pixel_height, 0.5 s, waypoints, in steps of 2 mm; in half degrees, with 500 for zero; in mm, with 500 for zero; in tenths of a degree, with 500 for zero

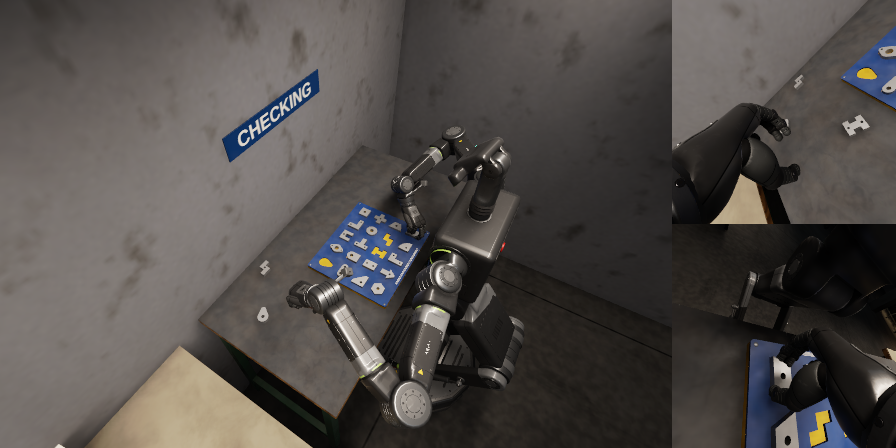R 297 1169 948, -1 100 -1, 51 0 -86, 34, tips 15 21 124, 24 70 125, 7 70 125, -10 43 56, -22 41 51. L -114 983 522, 0 100 0, 73 0 -68, 44, tips 15 -17 124, 24 -76 125, 7 -76 125, -10 -40 66, -21 -39 59. Base. Camera 2050, -2 76 65, 100 3 0

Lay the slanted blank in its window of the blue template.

R414231442500500500503t500498500i500502500m500502500r499500501l501499501 L295306512500468500517t500508500i500491500m500491500r500500500l500500500 B500500500
